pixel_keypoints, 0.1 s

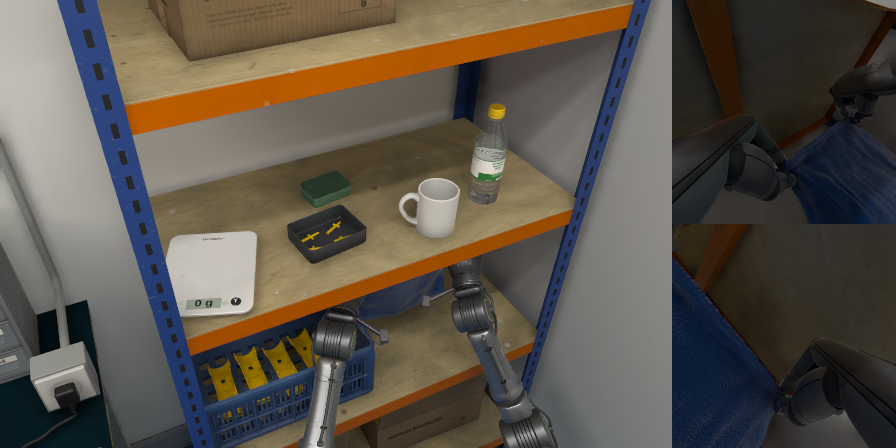R 268 1 1405, 2 -43 90, -12 -90 -43, 0, tips 17 45 148, 20 62 150, 7 54 75, -12 51 66, -26 50 60. L 68 76 1337, 14 -25 96, -20 94 27, 0, tips 18 -45 149, 20 -62 150, 7 -53 75, -12 -51 66, -26 -50 60. Camera 1682, -2 -79 -62

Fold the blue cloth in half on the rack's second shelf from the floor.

R610524514603498514601487514t503513496i502486495m500499500r500500500l501500501 L519561515521544514523532515t501486496i502514495m500500501r500500500l500500500
